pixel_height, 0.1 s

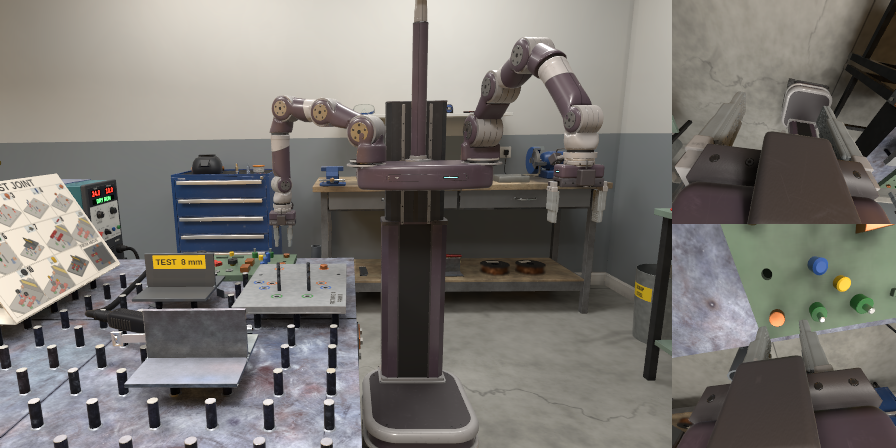R -205 404 1679, -1 100 0, -100 -1 3, 39. L 560 201 1056, 0 100 0, -100 0 3, 94. Base. Camera 481, 0 19 98, 100 2 0

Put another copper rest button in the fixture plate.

R284246061500501500500 L573216279500500500500
